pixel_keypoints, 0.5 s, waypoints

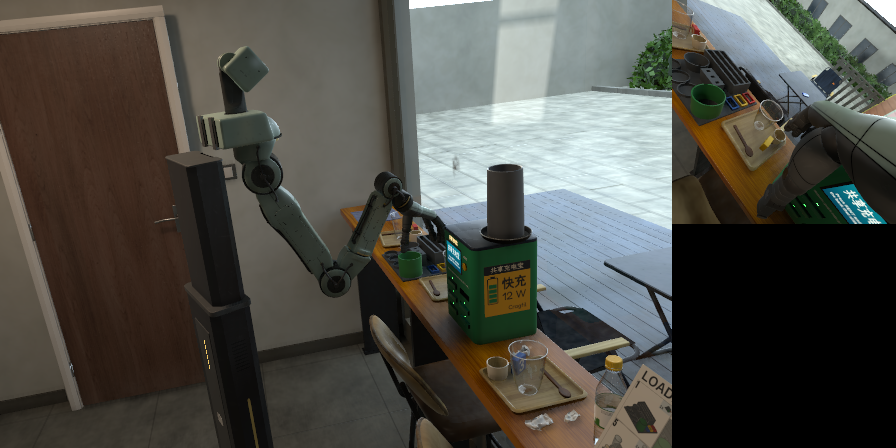R 280 62 1832, 11 94 31, 85 -25 47, 115, tips 19 -13 148, 27 125 149, 5 126 150, -16 126 145. Base. Camera 881, -11 -95 -31

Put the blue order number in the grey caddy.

R566498458555562459587539460
